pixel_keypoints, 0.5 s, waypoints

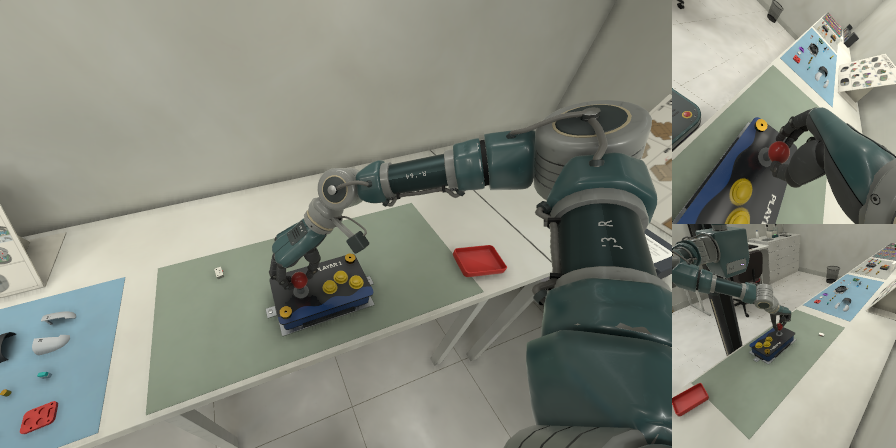R -78 112 601, 0 69 72, -92 28 -27, 27, tips 15 25 124, 24 68 125, 6 67 125, -10 40 64, -21 39 58. Base. Head -20 46. Camera 610, 0 -70 -72

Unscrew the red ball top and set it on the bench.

R456524500463570507460589491t501515496i498491498m499492497r500500495l500501495 B500500500
